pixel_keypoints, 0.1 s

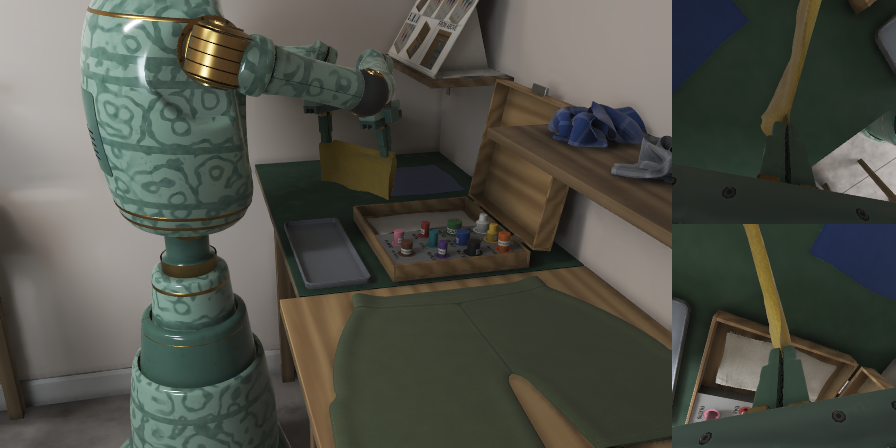R 124 -181 1658, 16 91 38, 65 -39 65, 2. L -26 -230 1783, 6 95 30, -66 26 -70, 2. Base. Camera 630, -1 -92 -38

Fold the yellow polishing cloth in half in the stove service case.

R550322500556392503559389500 L488306491491374492493373490
